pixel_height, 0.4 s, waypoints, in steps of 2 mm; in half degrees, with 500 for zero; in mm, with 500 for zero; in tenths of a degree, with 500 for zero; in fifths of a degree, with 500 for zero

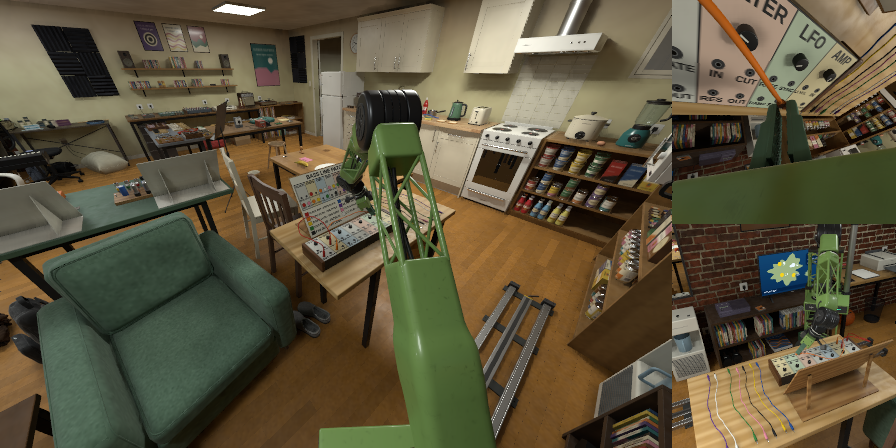R 186 588 935, 53 84 12, 7 -18 98, 9. Base. Head -2 35. Camera 1493, 0 57 82, 100 0 0

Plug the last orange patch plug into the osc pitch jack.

R364218456516524546491 B500500500 E499500
